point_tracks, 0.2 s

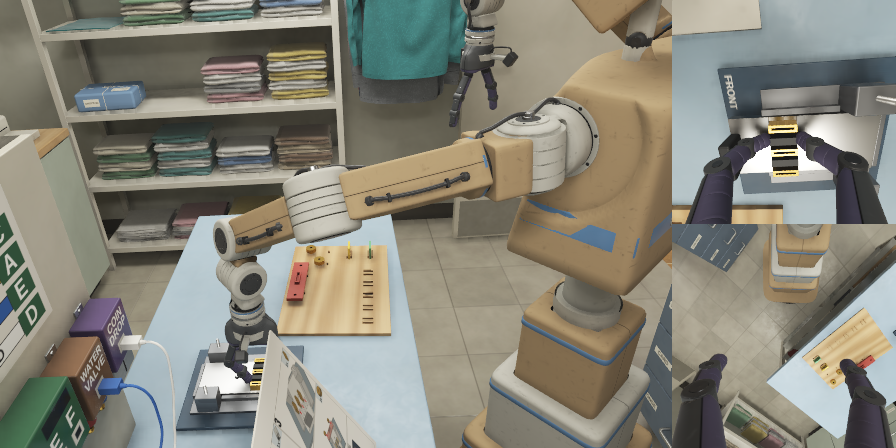R 306 -249 1167, 6 86 50, -74 37 -56, 126, tips 0 -74 146, 0 74 147. L -144 286 991, 5 86 51, -100 3 4, 27, tips 0 21 146, 0 -22 146. Base. Camera 780, -5 -86 -50
0: (477.2, 55.5, 1.107)
1: (492.0, 102.8, 1.208)
2: (452.5, 119.5, 1.126)
3: (0.000, -0.074, 0.146)
4: (0.000, 0.074, 0.147)
10: (249.7, 326.8, 0.930)
11: (245.9, 375.5, 0.992)
12: (270.5, 375.0, 0.990)
13: (0.000, 0.021, 0.146)
14: (0.000, -0.022, 0.146)
base: (0.000, 0.000, 0.000)

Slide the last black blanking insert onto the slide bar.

0: (477.2, 55.4, 1.107)
1: (491.9, 102.8, 1.207)
2: (452.4, 119.4, 1.126)
10: (249.7, 327.1, 0.930)
11: (244.9, 375.8, 0.992)
12: (271.6, 375.2, 0.990)
13: (0.000, 0.024, 0.146)
14: (0.000, -0.025, 0.146)
